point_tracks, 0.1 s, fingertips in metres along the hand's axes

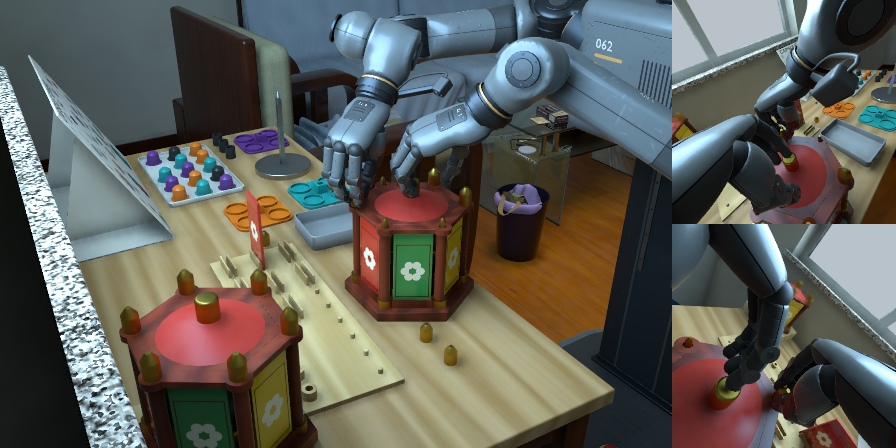R 34 -46 1038, -2 91 42, -60 32 -73, 6, tips 16 35 123, 24 57 125, 6 59 124, -13 51 121. L 134 -71 1009, -1 66 75, 100 -4 4, 35, tips 16 -21 124, 26 -72 124, 6 -73 125, -15 -73 121. Base. Camera 627, -3 -88 -48
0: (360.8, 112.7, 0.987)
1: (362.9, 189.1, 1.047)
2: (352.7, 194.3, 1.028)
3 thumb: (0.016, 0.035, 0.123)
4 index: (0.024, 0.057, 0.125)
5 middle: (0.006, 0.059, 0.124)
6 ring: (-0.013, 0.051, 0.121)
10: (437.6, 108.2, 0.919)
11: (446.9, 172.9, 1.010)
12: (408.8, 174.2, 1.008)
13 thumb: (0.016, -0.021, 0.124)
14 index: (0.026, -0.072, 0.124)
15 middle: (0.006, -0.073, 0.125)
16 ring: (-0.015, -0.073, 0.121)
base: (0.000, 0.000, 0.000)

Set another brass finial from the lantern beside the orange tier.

0: (360.0, 111.4, 0.987)
1: (361.0, 188.5, 1.044)
2: (353.2, 192.5, 1.030)
3 thumb: (0.022, 0.070, 0.105)
4 index: (0.022, 0.034, 0.114)
5 middle: (0.006, 0.048, 0.119)
6 ring: (-0.013, 0.052, 0.121)
10: (435.8, 114.5, 0.923)
11: (447.1, 178.2, 1.014)
12: (408.9, 180.2, 1.012)
14 index: (0.026, -0.074, 0.124)
16 ring: (-0.015, -0.072, 0.121)
